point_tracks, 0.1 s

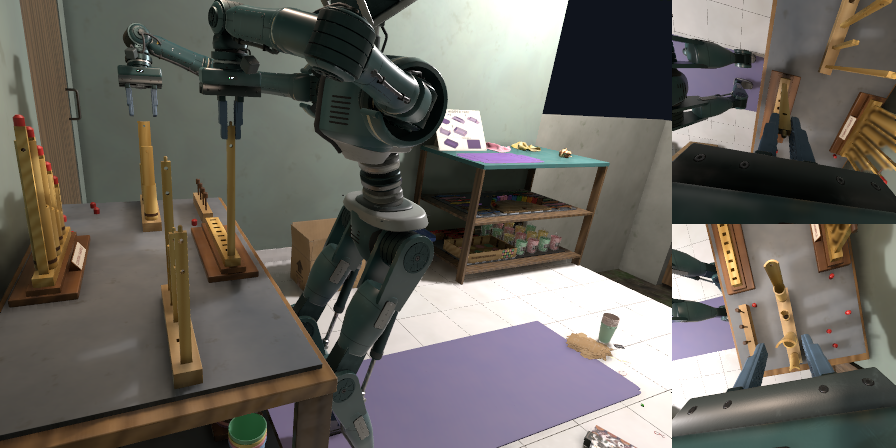R -543 -316 1215, 7 100 2, -91 8 -41, 49. L -212 -184 870, -7 94 33, -91 8 -41, 15. Base. Camera 456, 8 -94 -33
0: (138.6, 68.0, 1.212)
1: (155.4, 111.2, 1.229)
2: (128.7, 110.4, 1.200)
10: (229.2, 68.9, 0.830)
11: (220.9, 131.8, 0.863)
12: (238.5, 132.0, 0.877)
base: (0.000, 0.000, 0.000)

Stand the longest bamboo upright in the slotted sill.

0: (138.6, 67.9, 1.212)
1: (155.4, 111.1, 1.229)
2: (128.7, 110.4, 1.200)
10: (229.1, 71.6, 0.832)
11: (224.7, 134.4, 0.868)
12: (234.7, 134.5, 0.876)
